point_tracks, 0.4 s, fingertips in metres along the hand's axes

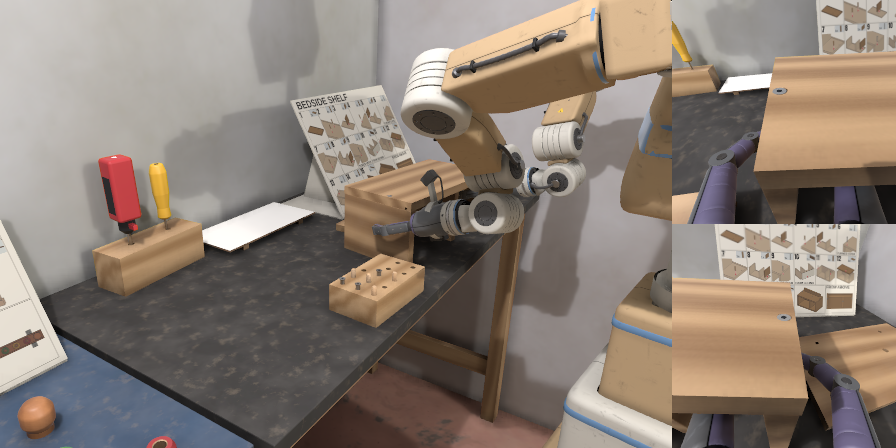R 286 -73 1194, -69 8 72, 68 -26 68, 20, tips 0 -19 145, 0 17 144. L 92 3 998, -69 9 72, 68 -26 69, 20, tips 0 19 144, 0 -17 145. Base. Camera 430, 0 -93 -36
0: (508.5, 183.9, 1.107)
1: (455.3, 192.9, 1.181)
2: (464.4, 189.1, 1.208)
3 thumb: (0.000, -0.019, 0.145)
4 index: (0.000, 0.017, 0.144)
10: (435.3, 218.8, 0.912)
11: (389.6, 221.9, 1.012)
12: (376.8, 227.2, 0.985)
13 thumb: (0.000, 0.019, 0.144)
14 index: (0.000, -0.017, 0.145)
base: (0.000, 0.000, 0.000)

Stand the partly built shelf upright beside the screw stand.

0: (503.8, 186.1, 1.117)
1: (452.1, 185.8, 1.193)
2: (456.7, 184.0, 1.206)
3 thumb: (0.000, 0.002, 0.136)
4 index: (0.000, -0.013, 0.130)
10: (430.3, 220.5, 0.922)
11: (380.7, 215.1, 1.011)
12: (374.2, 217.7, 0.997)
13 thumb: (0.000, -0.001, 0.136)
14 index: (0.000, 0.013, 0.130)
